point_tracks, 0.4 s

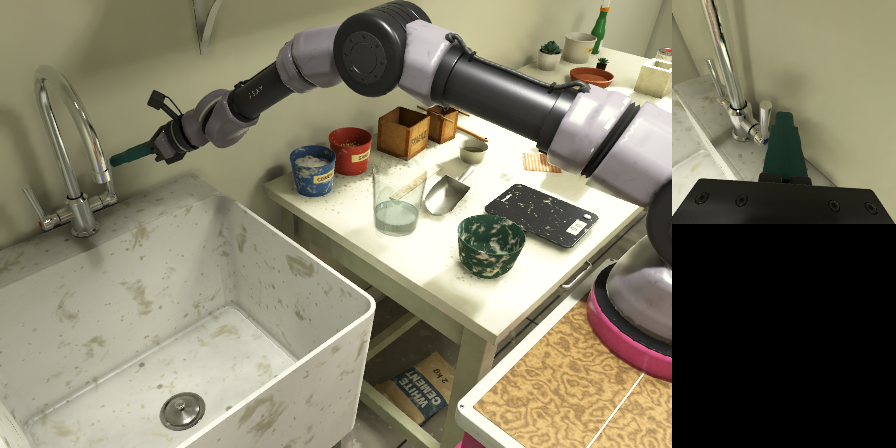R -431 -126 1080, -92 28 29, 8 -59 81, 0. Camera 966, 0 -81 -59
0: (166.8, 139.4, 1.045)
1: (114.5, 161.5, 1.072)
2: (118.6, 156.5, 1.088)

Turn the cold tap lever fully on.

0: (153.9, 146.0, 1.046)
1: (101.9, 167.7, 1.073)
2: (106.2, 162.6, 1.089)
